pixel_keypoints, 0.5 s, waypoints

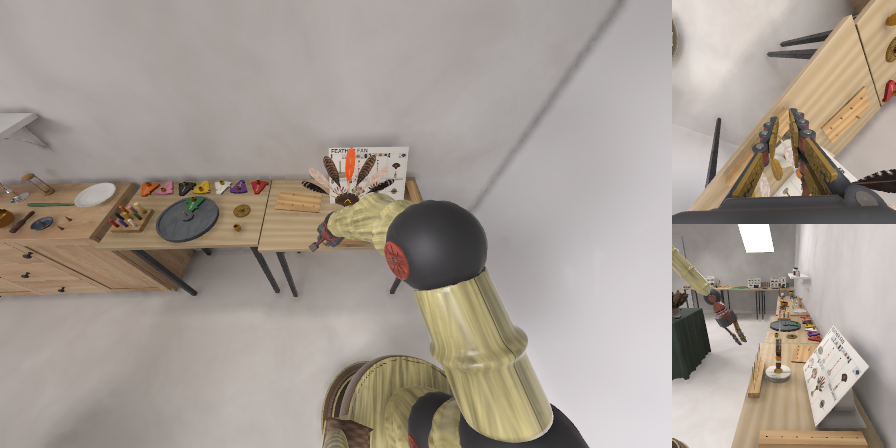R -46 69 932, -18 25 95, -69 -73 6, 17. Base. Camera 938, 0 -62 -79

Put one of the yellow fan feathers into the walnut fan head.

R506535563503526563496521551 B500500500
